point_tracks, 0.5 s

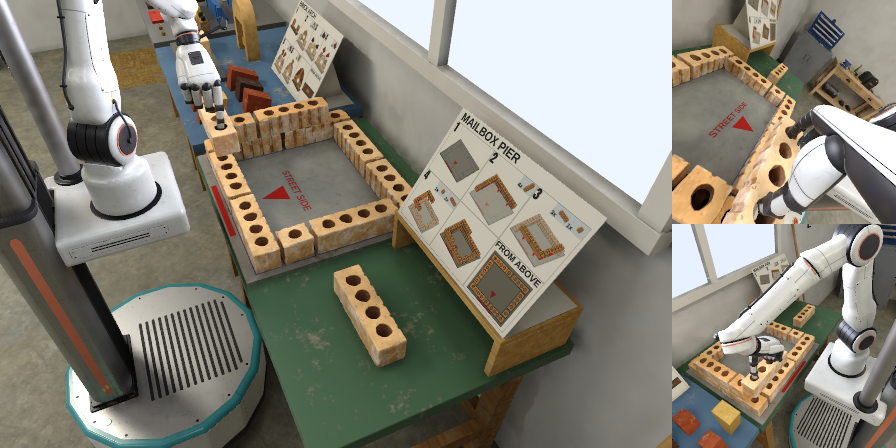R -354 -323 1442, 1 74 67, 39 62 -68, 81, tips 23 -2 177, 22 136 178, 9 64 89, -14 61 79, -32 60 72. Base. Camera 961, -1 -74 -67
0: (205.9, 73.6, 1.361)
1: (209.8, 104.5, 1.476)
2: (217.6, 120.5, 1.408)
3: (0.023, -0.002, 0.177)
4: (0.022, 0.136, 0.178)
5: (0.009, 0.064, 0.089)
6: (-0.014, 0.061, 0.079)
7: (-0.032, 0.060, 0.072)
base: (0.000, 0.000, 0.000)

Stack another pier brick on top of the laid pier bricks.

0: (206.4, 80.3, 1.375)
1: (210.7, 111.7, 1.484)
2: (217.5, 125.3, 1.426)
3: (0.023, 0.027, 0.178)
4: (0.022, 0.109, 0.180)
5: (0.009, 0.064, 0.090)
6: (-0.014, 0.062, 0.079)
7: (-0.031, 0.060, 0.072)
